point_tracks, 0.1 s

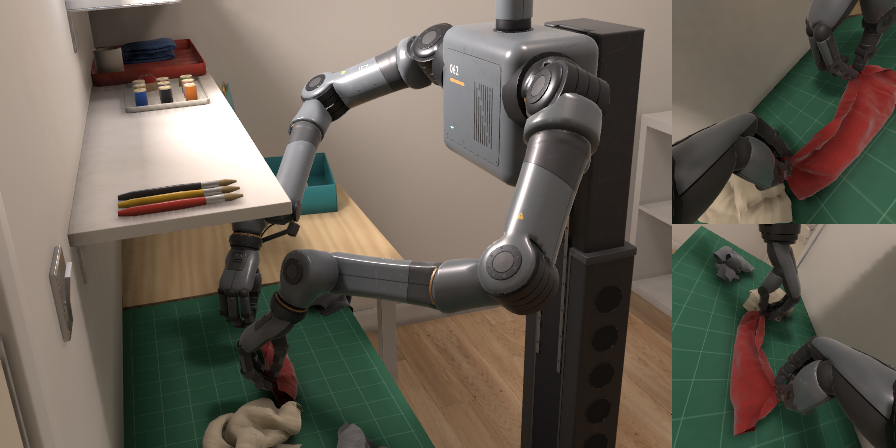R -169 186 1482, 9 90 43, -32 43 -84, 0, tips 17 43 121, 24 57 124, 6 57 124, -13 52 121. L -115 264 1331, 18 91 38, 98 -17 -5, 0, tips 17 -43 121, 24 -57 124, 6 -55 124, -13 -51 121. Base. Camera 1581, -6 -92 -38
0: (240.3, 264.0, 1.430)
1: (251.0, 314.8, 1.490)
2: (246.8, 320.2, 1.473)
3: (0.017, 0.043, 0.121)
4: (0.024, 0.057, 0.124)
5: (0.006, 0.057, 0.124)
6: (-0.013, 0.052, 0.121)
10: (255.0, 314.5, 1.284)
11: (275.4, 372.0, 1.330)
12: (264.3, 373.8, 1.331)
13: (0.017, -0.043, 0.121)
14: (0.024, -0.057, 0.124)
15: (0.006, -0.055, 0.124)
16: (-0.013, -0.051, 0.121)
base: (0.000, 0.000, 0.000)

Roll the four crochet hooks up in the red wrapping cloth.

0: (233.3, 269.9, 1.429)
1: (244.3, 320.3, 1.490)
2: (239.8, 325.9, 1.473)
3: (0.019, 0.054, 0.117)
4: (0.023, 0.048, 0.121)
5: (0.006, 0.053, 0.122)
10: (245.3, 319.4, 1.284)
11: (268.9, 376.2, 1.329)
12: (257.9, 378.4, 1.331)
13: (0.019, -0.055, 0.116)
14: (0.023, -0.046, 0.120)
15: (0.006, -0.052, 0.122)
